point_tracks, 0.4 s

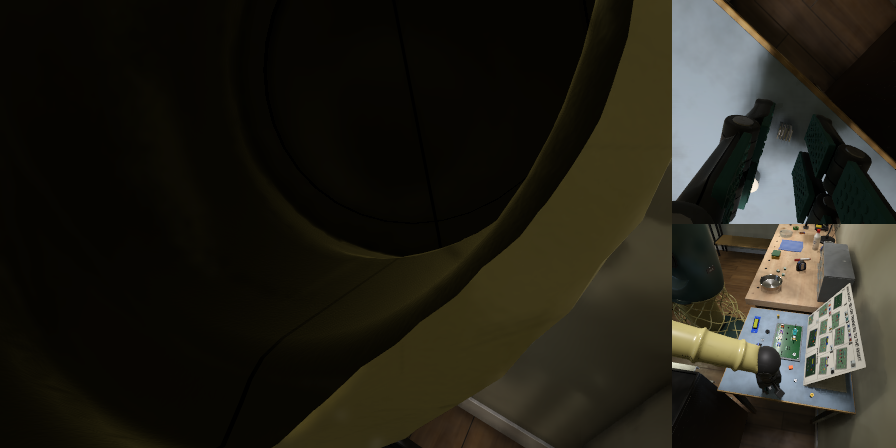R 101 68 571, -9 71 70, -13 69 -71, 26. Base. Camera 494, 9 -71 -70
0: (432.5, 208.0, 0.487)
1: (410.5, 260.7, 0.588)
2: (410.3, 287.5, 0.555)
base: (0.000, 0.000, 0.000)

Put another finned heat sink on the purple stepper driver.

0: (435.2, 221.3, 0.497)
1: (413.1, 270.9, 0.597)
2: (413.5, 297.9, 0.564)
